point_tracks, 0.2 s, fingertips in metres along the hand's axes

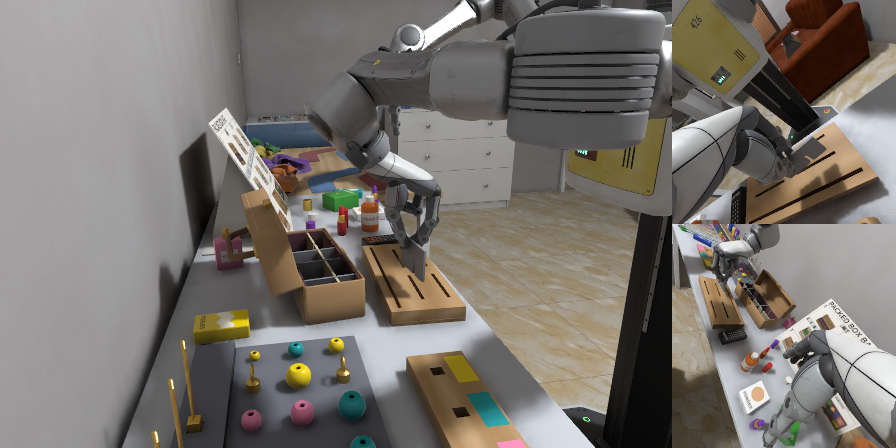R 112 -216 1140, 3 95 31, -73 23 -65, 104, tips 9 -10 133, 25 112 135, 7 113 135, -11 113 131. L 117 25 744, 2 91 41, -98 10 -17, 0, tips 17 -42 134, 26 -58 135, 7 -57 136, -11 -47 60. Base. Camera 354, -3 -95 -31
0: (381.5, 80.7, 1.103)
1: (398.0, 130.1, 1.180)
2: (363.8, 135.8, 1.100)
3 thumb: (0.009, -0.010, 0.133)
4 index: (0.025, 0.112, 0.135)
5 middle: (0.007, 0.113, 0.135)
6 ring: (-0.011, 0.113, 0.131)
10: (413.1, 165.6, 0.695)
11: (403.3, 239.8, 0.743)
12: (415.5, 238.5, 0.746)
13 thumb: (0.017, -0.042, 0.134)
14 index: (0.026, -0.058, 0.135)
15 middle: (0.007, -0.057, 0.136)
16 ring: (-0.011, -0.047, 0.060)
base: (0.000, 0.000, 0.000)

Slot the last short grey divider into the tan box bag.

0: (381.6, 80.7, 1.103)
1: (398.1, 130.1, 1.180)
2: (363.9, 135.7, 1.100)
10: (400.8, 151.8, 0.700)
11: (391.7, 227.2, 0.745)
12: (402.9, 225.1, 0.752)
13 thumb: (0.018, -0.055, 0.129)
14 index: (0.024, -0.052, 0.133)
15 middle: (0.006, -0.050, 0.132)
